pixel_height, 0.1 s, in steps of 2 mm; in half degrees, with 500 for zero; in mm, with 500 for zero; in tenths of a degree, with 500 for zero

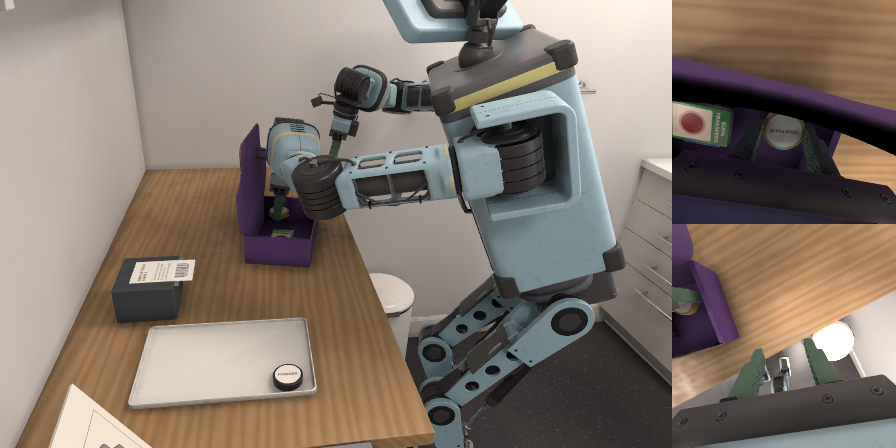R 9 460 1317, -21 98 3, 12 0 99, 51. L -124 552 1154, -12 99 1, 6 0 100, 48. Base. Camera 1409, 2 45 89, 100 -4 0

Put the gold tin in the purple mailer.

R332156475 L278221413500501500490 B500500500
